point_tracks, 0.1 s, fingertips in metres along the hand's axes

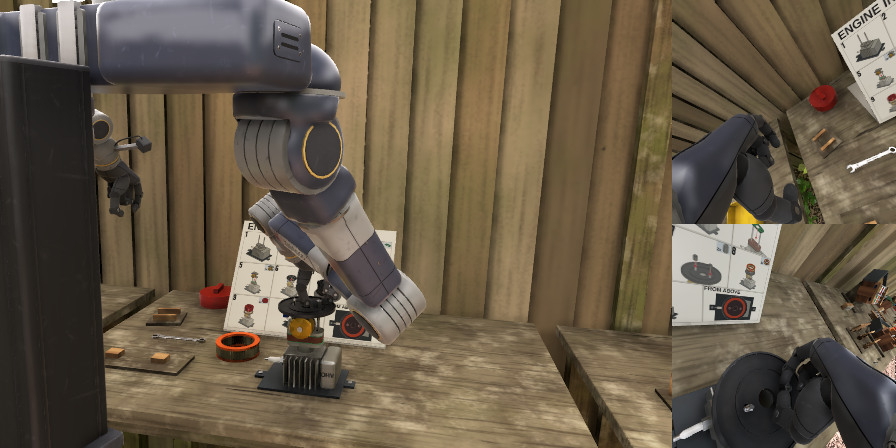R -34 173 1082, -4 98 19, 87 -6 50, 1, tips 16 34 106, 20 56 109, 7 45 63, -10 42 56, -22 42 51. L -485 -21 1230, -4 98 18, -10 18 -98, 33, tips 15 -14 109, 15 -80 110, 6 -43 74, -10 -41 66, -22 -40 59. Base. Camera 533, 3 -98 -18
0: (320.0, 250.4, 1.060)
1: (313.7, 308.1, 1.077)
2: (322.9, 306.6, 1.088)
3 thumb: (0.016, 0.034, 0.106)
4 index: (0.020, 0.056, 0.109)
5 middle: (0.007, 0.045, 0.063)
6 ring: (-0.010, 0.042, 0.056)
7 little: (-0.022, 0.042, 0.051)
10: (124.8, 162.3, 1.208)
11: (121.1, 215.9, 1.204)
12: (132.0, 212.2, 1.256)
13 thumb: (0.015, -0.014, 0.109)
14 index: (0.015, -0.080, 0.110)
15 middle: (0.006, -0.043, 0.074)
16 ring: (-0.010, -0.041, 0.066)
17 little: (-0.022, -0.040, 0.059)
base: (0.000, 0.000, 0.000)

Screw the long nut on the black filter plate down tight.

0: (320.5, 250.9, 1.058)
1: (313.1, 309.0, 1.073)
2: (324.6, 307.2, 1.086)
3 thumb: (0.016, 0.030, 0.106)
4 index: (0.019, 0.060, 0.109)
5 middle: (0.007, 0.044, 0.063)
6 ring: (-0.010, 0.042, 0.057)
10: (125.1, 162.2, 1.208)
11: (121.3, 215.8, 1.204)
12: (132.3, 212.1, 1.255)
16 ring: (-0.010, -0.041, 0.067)
17 little: (-0.021, -0.040, 0.059)
